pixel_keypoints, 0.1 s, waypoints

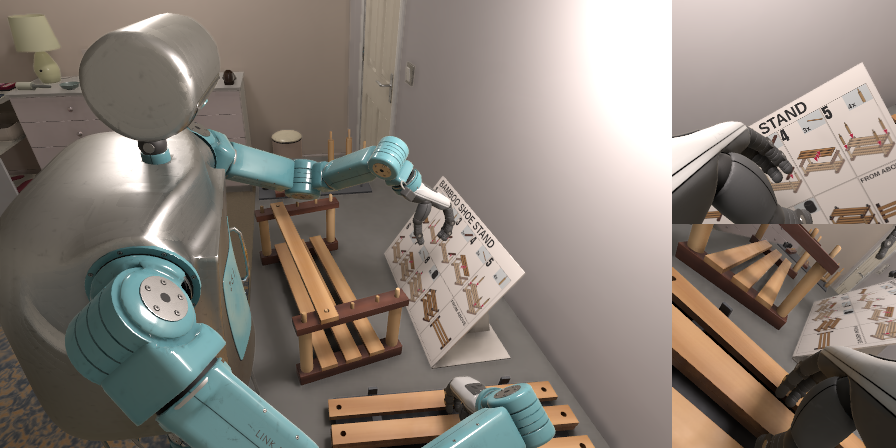R 231 374 737, -1 84 55, -9 -55 83, 44, tips 15 17 124, 21 76 125, 4 76 126. L 221 29 892, 5 91 41, -94 19 -29, 43, tips 15 -18 124, 21 -76 125, 4 -76 126. Base. Camera 767, 0 -83 -55

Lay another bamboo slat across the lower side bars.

R631740506625823504614770510t500499500i500500500m500499500 L597444499583522500606514500t500501500i500500500m500501500 B500500500
